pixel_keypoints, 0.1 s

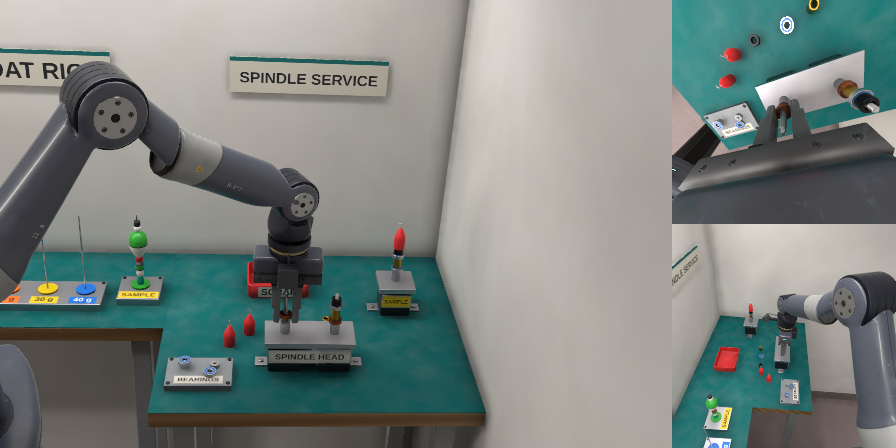R -84 151 1433, -7 88 47, 100 4 6, 20. Base. Camera 921, 6 -88 -48

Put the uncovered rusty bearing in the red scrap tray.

R452536498441631494457625502 B500500500
